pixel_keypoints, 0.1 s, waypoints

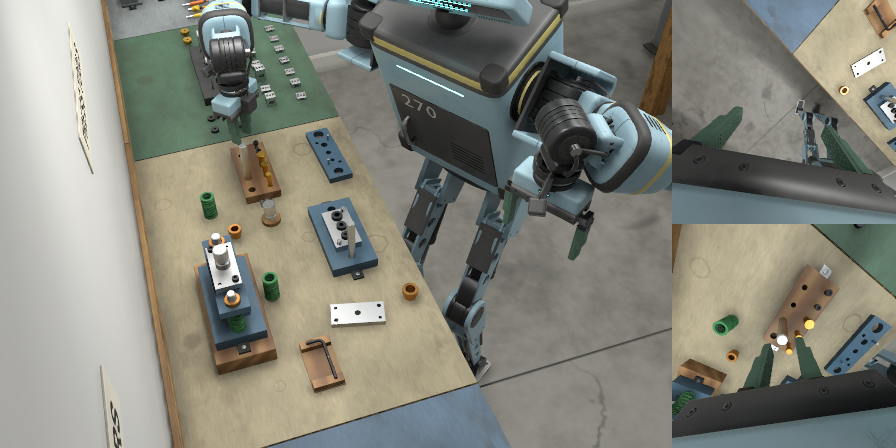R -214 -205 1637, 4 70 72, 46 -65 60, 31. L 329 15 1159, 4 69 72, -74 -47 49, 110. Base. Camera 2060, -4 -69 -72

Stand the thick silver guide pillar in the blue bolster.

R400325519401397518412378518 L715430501 B500500500
